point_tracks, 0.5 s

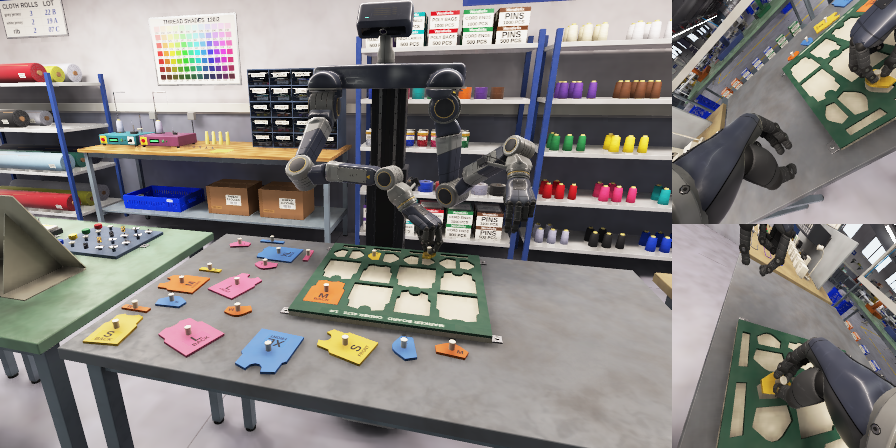R 272 70 1175, 11 94 32, 75 13 -64, 4, tips 15 36 125, 23 54 126, 6 56 126, -10 41 60, -21 41 54. L 502 7 1168, 1 94 33, 26 -32 91, 21, tips 15 -28 125, 23 -65 125, 6 -65 125, -10 -41 66, -21 -39 60. Base. Camera 513, -1 -94 -33
0: (426.9, 207.8, 1.137)
1: (424.7, 246.3, 1.183)
2: (432.3, 247.8, 1.168)
3: (0.015, 0.036, 0.125)
4: (0.023, 0.054, 0.126)
5: (0.006, 0.056, 0.126)
6: (-0.010, 0.041, 0.060)
7: (-0.021, 0.041, 0.054)
10: (514.1, 184.9, 1.128)
11: (507.6, 223.0, 1.187)
12: (509.5, 227.7, 1.149)
13: (0.015, -0.028, 0.125)
14: (0.023, -0.065, 0.125)
15: (0.006, -0.065, 0.125)
16: (-0.010, -0.041, 0.066)
17: (-0.021, -0.039, 0.060)
base: (0.000, 0.000, 0.000)

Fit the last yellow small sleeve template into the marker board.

0: (428.0, 212.4, 1.135)
1: (425.0, 250.4, 1.183)
2: (431.4, 251.6, 1.172)
3: (0.015, 0.041, 0.124)
4: (0.023, 0.051, 0.125)
5: (0.006, 0.052, 0.124)
6: (-0.010, 0.041, 0.059)
10: (514.0, 184.9, 1.128)
11: (507.6, 223.0, 1.186)
12: (509.5, 227.7, 1.149)
13: (0.015, -0.029, 0.124)
14: (0.023, -0.064, 0.125)
15: (0.006, -0.064, 0.125)
17: (-0.021, -0.039, 0.059)
